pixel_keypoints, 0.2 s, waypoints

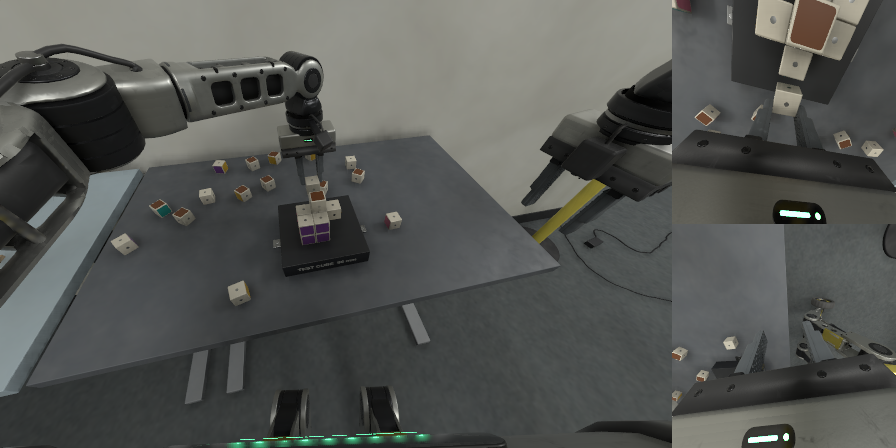R 315 -19 328, 0 66 75, 37 70 -61, 51. L -59 -111 532, 0 66 75, -97 18 -16, 30. Base. Head -2 49. Camera 1245, 0 -66 -75

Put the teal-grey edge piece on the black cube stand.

R793361499 L471363514468437515484433510 B500500500
